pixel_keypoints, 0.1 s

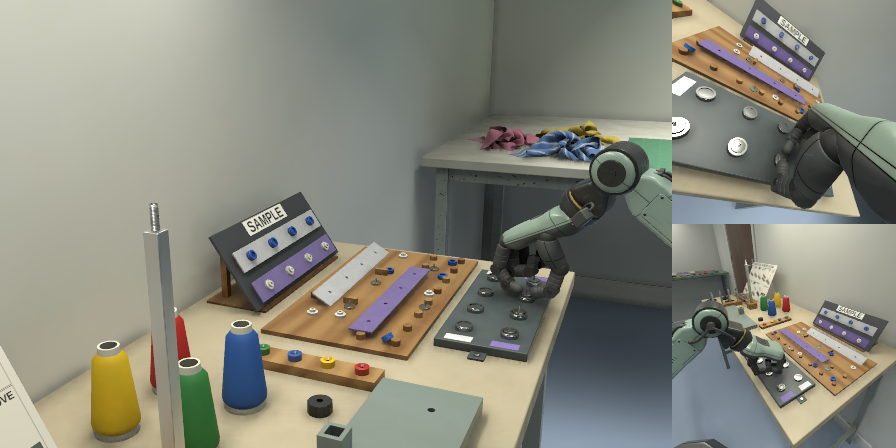R 314 119 1188, 1 96 29, -76 -18 62, 5, tips 22 37 129, 24 69 131, 8 53 81, -13 50 71. Camera 1272, -1 -96 -28

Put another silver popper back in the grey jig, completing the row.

R692503500693609502681605499t500502500i500498499m500499501r500499501
